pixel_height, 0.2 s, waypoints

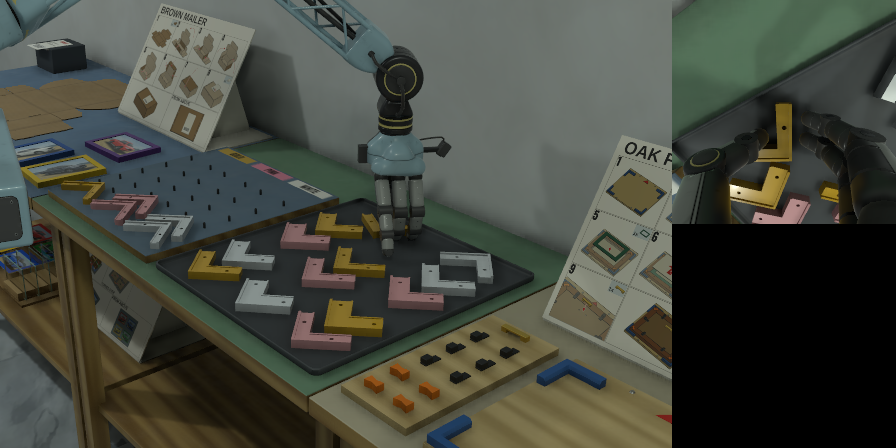R 105 666 1538, 0 100 0, 15 0 -99, 41, tips 0 -33 175, 30 31 177, 0 32 178, -30 109 169. Base. Camera 693, 0 40 92, 100 -1 0

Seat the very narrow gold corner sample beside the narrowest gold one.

R391222026500500500534t500484500i500520500m500519500r500514490 B500500500
